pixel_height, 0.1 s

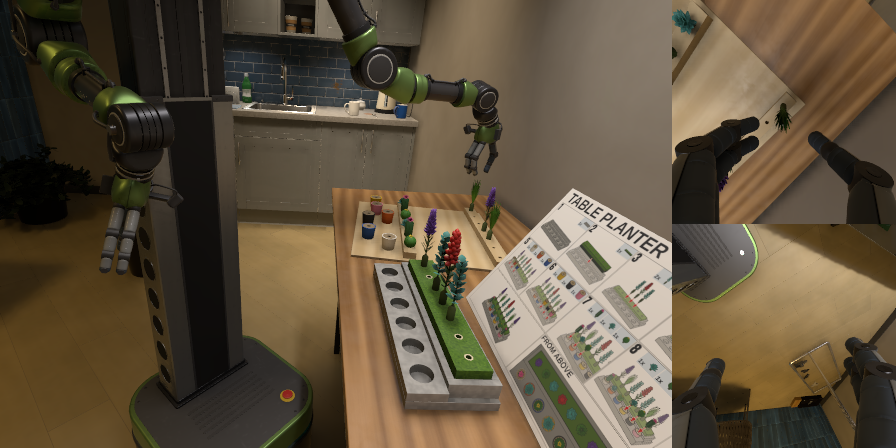R -367 334 583, -18 93 -31, 41 -22 -89, 126, tips 0 -75 146, 12 74 147, -12 74 147. L 485 283 1169, 0 100 0, 85 0 53, 53, tips 0 35 145, 12 -35 146, -12 -35 146. Base. Camera 453, 3 40 92, 100 -6 0

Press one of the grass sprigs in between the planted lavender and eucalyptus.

Ri500500500m500500500 L478171160500500500494t500495500i500505500m500505500 B500500500
